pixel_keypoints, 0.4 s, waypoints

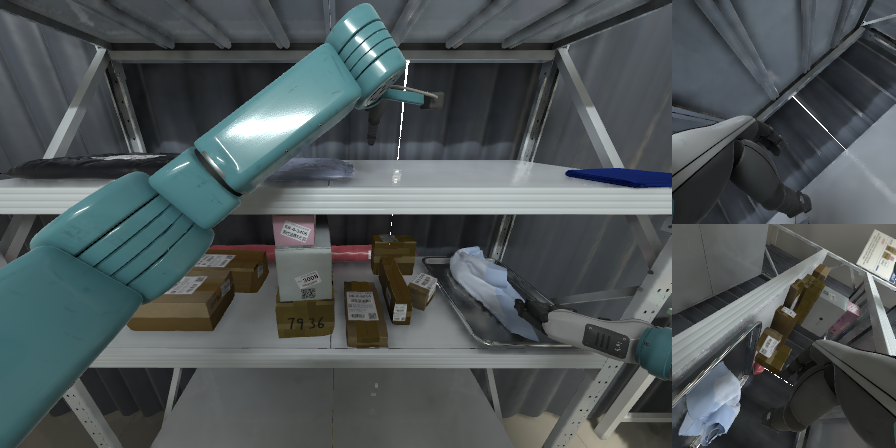R 399 161 438, 25 -10 96, -97 -10 24, 32, tips 15 14 125, 15 79 125, 7 43 74. L 74 -207 451, 11 32 94, -9 95 -31, 70, tips 15 -4 125, 21 -89 125, 4 -89 126. Base. Head 0 22. Camera 424, 0 -93 -37

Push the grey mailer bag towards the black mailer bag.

R753678499719626497684618501t500500500i500500500m500500500 L536297529533403521534346523t500500499i500501500m500500500 B500500500
